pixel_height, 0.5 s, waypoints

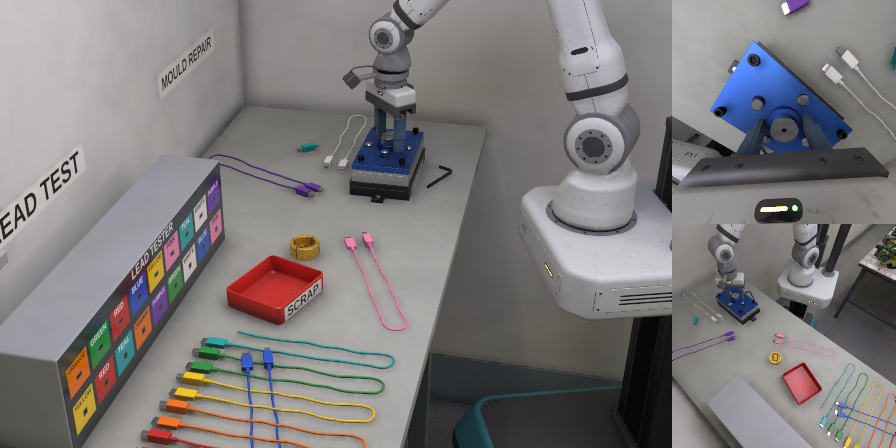R 101 800 1776, 0 100 0, -52 0 86, 53. Camera 881, 0 49 87, 100 1 0

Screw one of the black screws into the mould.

R389132098500499500503
